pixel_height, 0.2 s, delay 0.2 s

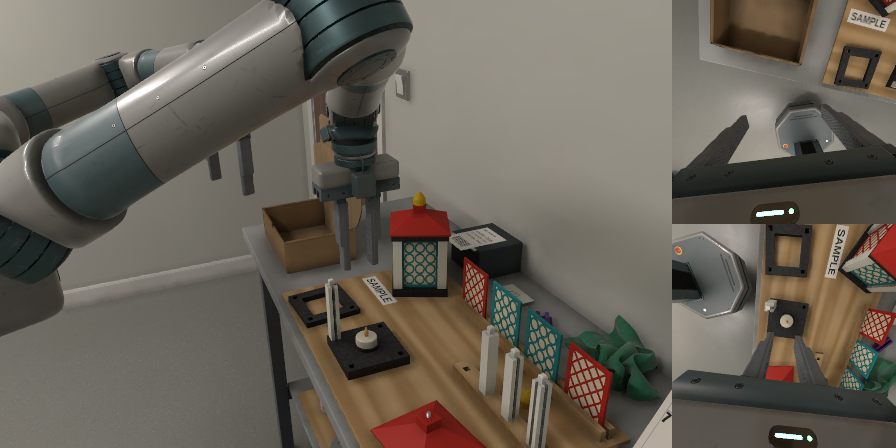R 15 431 832, 0 100 0, 95 0 32, 36. L -247 396 1153, 0 100 0, 64 0 -77, 128. Base. Camera 633, -2 40 91, 100 5 0

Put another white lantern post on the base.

R425276201500500500500 L230180238500500500500
